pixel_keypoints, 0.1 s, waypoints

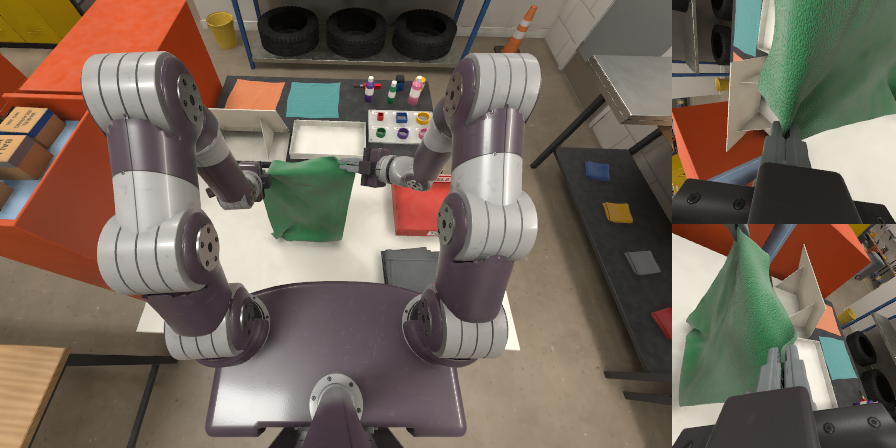R 29 -167 749, -73 -24 63, 7 -96 -29, 7. L -215 -140 765, -4 -35 94, 1 94 35, 5. Base. Head 0 63. Camera 1015, 0 -45 -89

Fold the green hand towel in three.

R542405565508405557509396561 L418433573428422558427413561 B500500500 E503500
